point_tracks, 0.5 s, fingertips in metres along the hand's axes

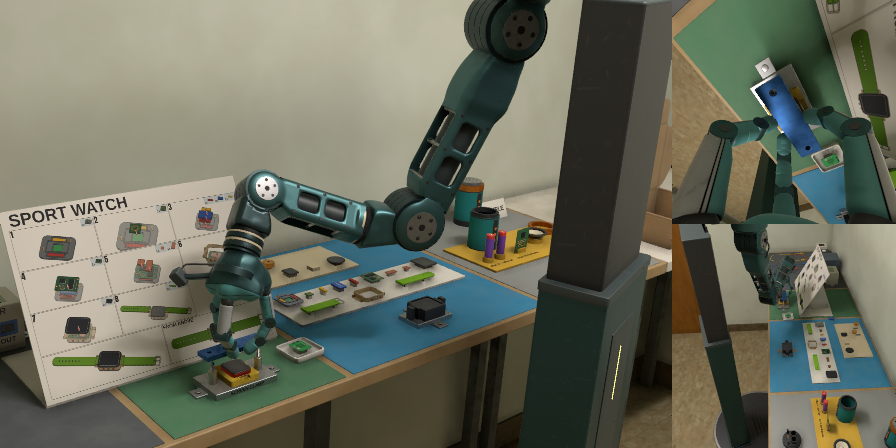R -153 191 1367, -4 95 32, 34 -29 90, 28, tips 0 -17 150, 30 17 152, -14 8 152. Base. Camera 694, 5 -95 -32
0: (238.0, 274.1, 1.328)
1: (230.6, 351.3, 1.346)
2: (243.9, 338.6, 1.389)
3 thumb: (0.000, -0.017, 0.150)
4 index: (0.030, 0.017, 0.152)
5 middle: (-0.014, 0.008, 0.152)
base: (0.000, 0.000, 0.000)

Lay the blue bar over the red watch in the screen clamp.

0: (242.0, 282.5, 1.332)
1: (236.6, 357.4, 1.356)
2: (245.7, 348.4, 1.385)
3 thumb: (0.000, -0.015, 0.149)
4 index: (0.019, 0.012, 0.149)
5 middle: (-0.006, 0.003, 0.148)
